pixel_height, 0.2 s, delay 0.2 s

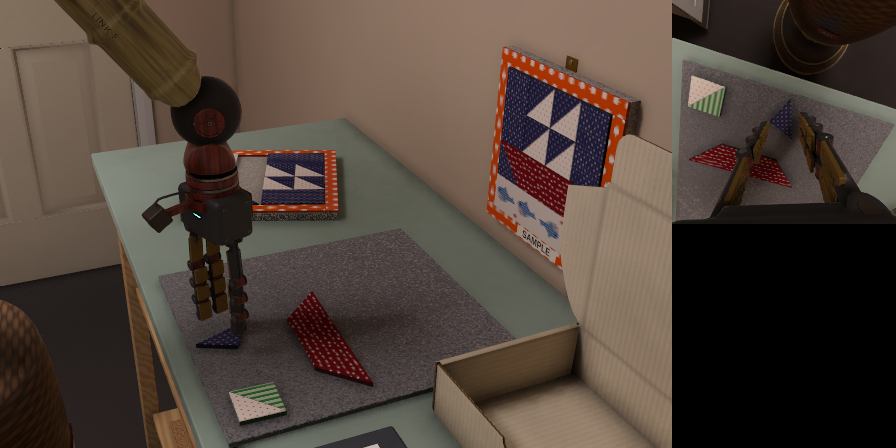R -147 595 896, 2 100 0, -67 1 74, 48. Base. Camera 653, 0 46 89, 100 0 0

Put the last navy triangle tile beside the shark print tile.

R226317049
